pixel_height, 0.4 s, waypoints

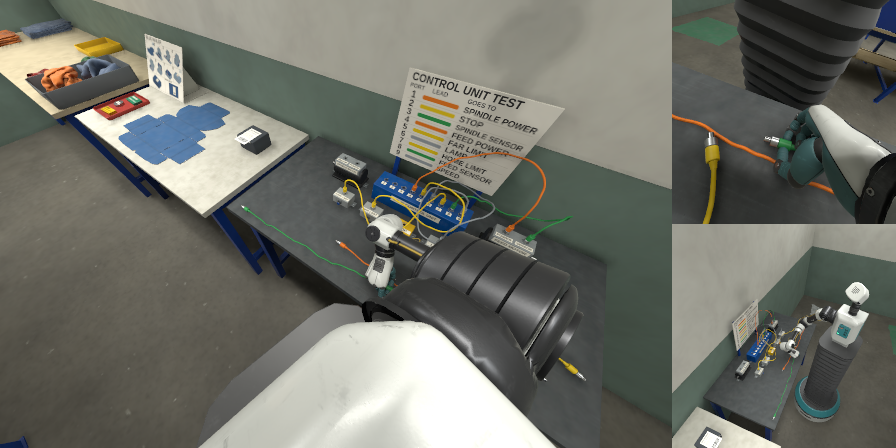R 174 731 243, 36 91 -19, -58 6 -81, 2, tips 18 34 106, 18 58 107, 6 44 63, -10 42 57, -22 41 51. Base. Head -39 55. Camera 730, 0 82 57, 100 0 0

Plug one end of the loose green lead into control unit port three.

R389288012499500500498t501511495i502489495m500501499r500500500l500501499 B500500500
